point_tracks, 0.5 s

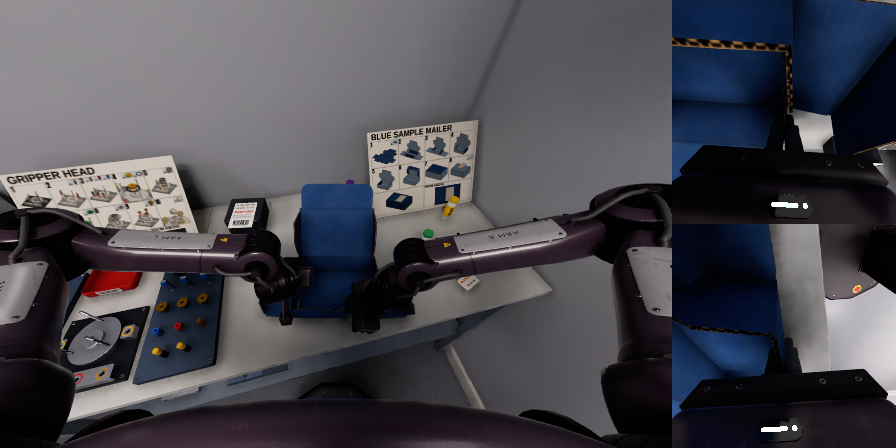R 31 243 591, -37 56 74, -2 79 -61, 3. L -109 135 644, 3 9 100, -100 -4 3, 3. Base. Head 0 49. Camera 625, 0 -66 -75
0: (368.7, 301.2, 0.503)
1: (346.8, 310.4, 0.598)
2: (346.9, 319.6, 0.584)
10: (286.8, 276.1, 0.524)
11: (293.0, 269.9, 0.644)
12: (300.9, 270.2, 0.643)
base: (0.000, 0.000, 0.000)
head: (0.001, 0.852)

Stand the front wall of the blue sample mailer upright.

0: (368.3, 300.2, 0.504)
1: (346.5, 308.7, 0.601)
2: (346.5, 318.7, 0.586)
10: (288.6, 279.1, 0.538)
11: (294.0, 273.2, 0.658)
12: (302.6, 273.7, 0.657)
head: (-0.001, 0.850)
